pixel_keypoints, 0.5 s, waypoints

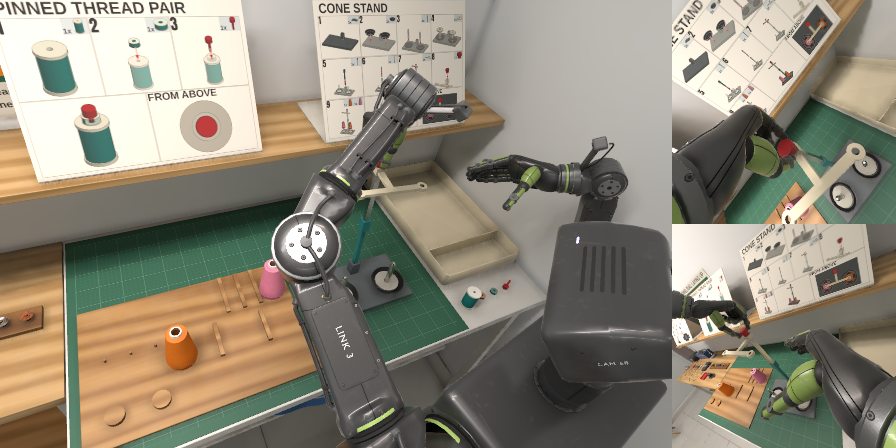R 324 -78 852, -88 48 -5, -41 -68 60, 96, tips 15 -12 123, 21 106 124, 4 106 125, -13 107 122, -28 104 102. L 99 -139 843, -14 69 71, 4 72 -69, 13, tips 15 -28 124, 15 -66 126, 7 -45 69, -10 -41 62, -22 -41 56. Base. Camera 1681, 14 -70 -70

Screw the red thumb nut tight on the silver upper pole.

R699403500t500500500i500500500m500500500r500500500l500500500 L560322501546403506545395496t495479496i507519494m500500499r500500500l500500500 B500500500
